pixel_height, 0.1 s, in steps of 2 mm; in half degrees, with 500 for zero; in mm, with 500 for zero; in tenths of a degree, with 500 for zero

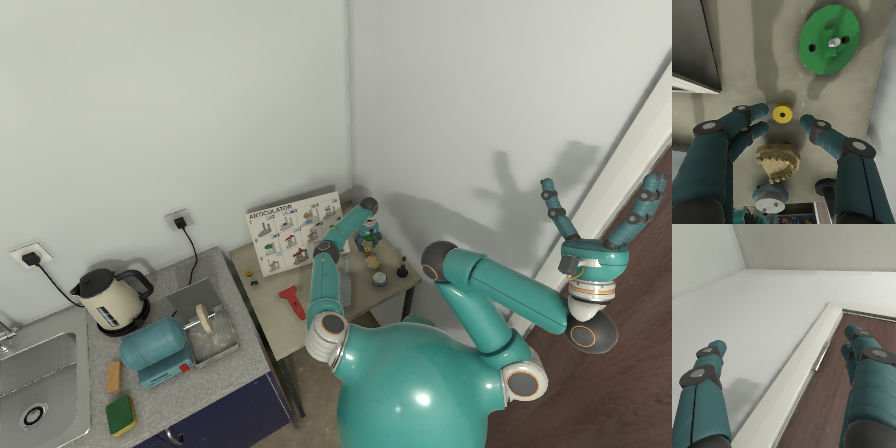R 386 363 415, 0 -77 64, 47 -57 -67, 126, tips 0 -75 146, 12 74 147, -12 74 147. L 81 1163 983, -1 100 -5, 96 2 30, 34, tips 0 26 146, 12 -25 147, -12 -25 147. Base. Camera 2045, -4 72 70, 100 5 0

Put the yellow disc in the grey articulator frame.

R594185841i500500500m500500500 L367246438500500500501t500500500i500500500m500500500 B500500500
